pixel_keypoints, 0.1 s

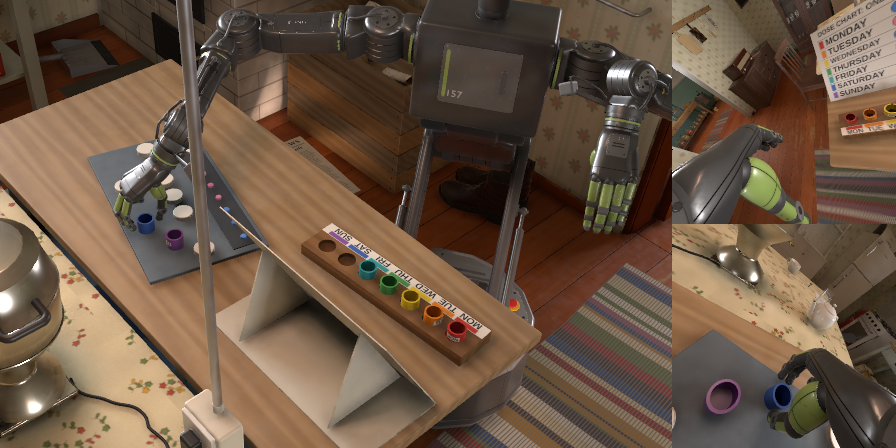R -400 -10 1818, -5 74 67, -89 28 -37, 44, tips 15 17 124, 24 76 125, 6 77 125, -10 40 66, -21 39 60. L 453 -36 1531, -4 74 67, 26 -64 72, 96, tips 15 12 123, 21 -106 124, 4 -106 125, -13 -107 122, -28 -104 102. Base. Camera 1262, 4 -74 -67

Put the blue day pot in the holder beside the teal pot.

R305427501326486502294500500t500500500m500500500r500500500l500500499 L771387500755438500752499500 B500500500
